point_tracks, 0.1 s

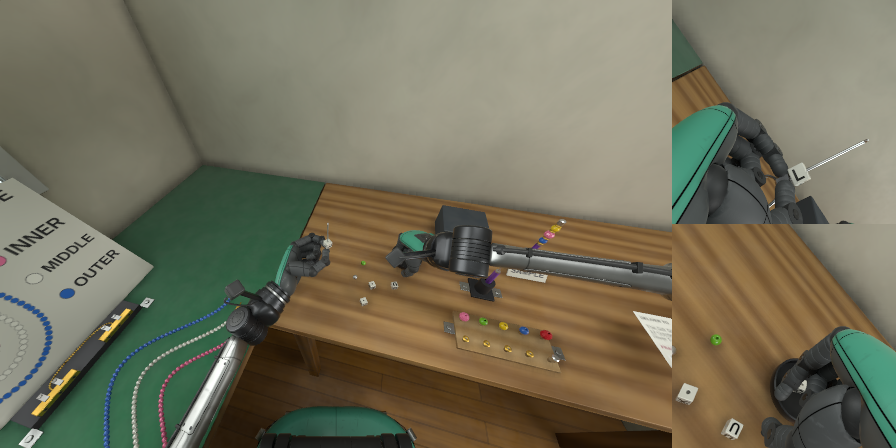R 159 100 535, -3 69 72, -13 -72 68, 8, tips 16 29 124, 16 62 125, 6 44 73, -10 40 65, -21 39 59. L -12 50 491, 95 -32 4, 26 69 -67, 0, tips 18 -37 106, 19 -56 108, 7 -44 67, -10 -42 60, -22 -41 54. Base. Head 0 38. Camera 1281, 0 -69 -72
0: (416.6, 231.6, 0.448)
1: (403.7, 270.0, 0.525)
2: (399.7, 259.9, 0.545)
3: (0.016, 0.029, 0.124)
4: (0.016, 0.062, 0.125)
5: (0.006, 0.044, 0.073)
6: (-0.010, 0.040, 0.065)
7: (-0.021, 0.039, 0.059)
10: (277.2, 263.5, 0.487)
11: (330.7, 249.3, 0.485)
12: (328.5, 242.4, 0.498)
13: (0.018, -0.037, 0.106)
14: (0.019, -0.056, 0.108)
15: (0.007, -0.044, 0.067)
16: (-0.010, -0.042, 0.060)
17: (-0.022, -0.041, 0.054)
base: (0.000, 0.000, 0.000)
head: (0.001, 0.663)

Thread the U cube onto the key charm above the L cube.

0: (414.2, 236.7, 0.442)
1: (402.1, 275.0, 0.519)
2: (398.2, 264.3, 0.539)
3: (0.015, 0.028, 0.124)
4: (0.015, 0.064, 0.125)
5: (0.006, 0.043, 0.074)
6: (-0.009, 0.040, 0.066)
7: (-0.021, 0.039, 0.060)
13: (0.018, -0.040, 0.104)
14: (0.019, -0.053, 0.107)
15: (0.007, -0.044, 0.066)
